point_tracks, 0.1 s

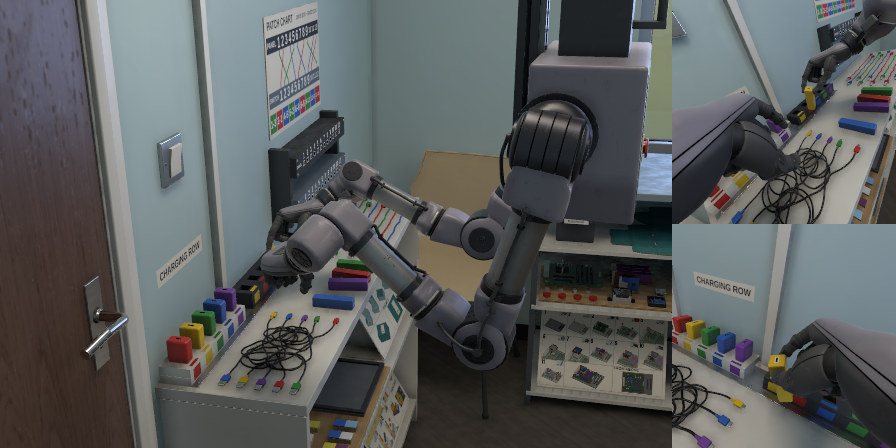R -115 62 1800, -29 95 -13, -96 -29 1, 0, tips 21 46 123, 23 78 128, 5 34 76, -11 32 67, -26 33 61. L -74 117 1549, 10 72 68, 65 47 -59, 15, tips 21 -35 124, 25 -95 126, 5 -35 76, -11 -33 67, -26 -32 61. Base. Camera 785, -3 -94 -34
0: (298.7, 199.7, 1.816)
1: (287.2, 252.5, 1.800)
2: (278.5, 249.9, 1.800)
3: (0.021, 0.046, 0.123)
4: (0.023, 0.078, 0.128)
5: (0.005, 0.034, 0.076)
6: (-0.011, 0.032, 0.067)
7: (-0.026, 0.033, 0.061)
10: (287.4, 240.1, 1.467)
11: (301.9, 289.8, 1.538)
12: (290.3, 280.1, 1.559)
13: (0.021, -0.035, 0.124)
14: (0.025, -0.095, 0.126)
15: (0.005, -0.035, 0.076)
16: (-0.011, -0.033, 0.067)
17: (-0.026, -0.032, 0.061)
base: (0.000, 0.000, 0.000)

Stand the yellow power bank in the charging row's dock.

0: (290.8, 197.9, 1.820)
1: (278.6, 249.7, 1.794)
2: (270.1, 247.3, 1.797)
3: (0.025, 0.074, 0.107)
4: (0.021, 0.053, 0.123)
5: (0.005, 0.034, 0.077)
6: (-0.010, 0.032, 0.068)
10: (287.2, 240.0, 1.466)
11: (301.7, 289.7, 1.538)
12: (290.2, 280.1, 1.559)
13: (0.021, -0.034, 0.125)
16: (-0.010, -0.033, 0.068)
17: (-0.026, -0.032, 0.062)
